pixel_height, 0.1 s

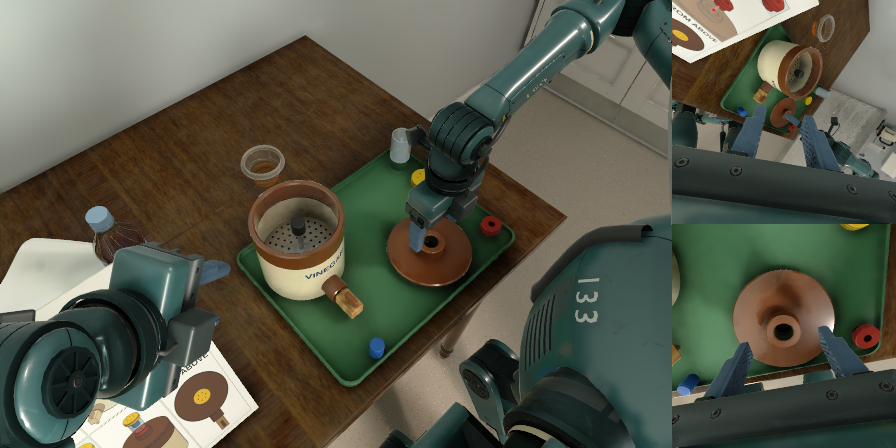R 144 628 424, 0 100 0, 76 0 65, 75. L -129 404 200, 20 76 62, 25 -65 72, 40. Base. Camera 707, -2 82 57, 100 2 0

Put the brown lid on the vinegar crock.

R433230072 L209294303
